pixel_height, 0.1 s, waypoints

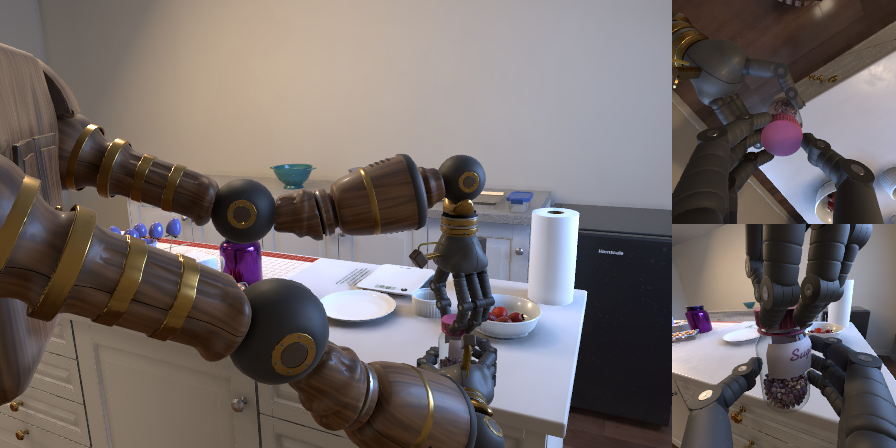R 187 437 832, 11 -2 99, 99 0 -11, 47, tips 0 -32 145, 23 33 147, 0 32 147, -23 32 146. L 190 371 837, -1 100 -2, -44 1 90, 40, tips 0 27 145, 23 -22 146, 0 -31 147, -23 -17 145. Camera 540, -1 24 97, 100 3 0

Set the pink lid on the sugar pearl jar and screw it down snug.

R454353104500500500486t500528491i500484496m500484497r500484496 L455316169500541500485t500474490i500513496m500521495r500508497
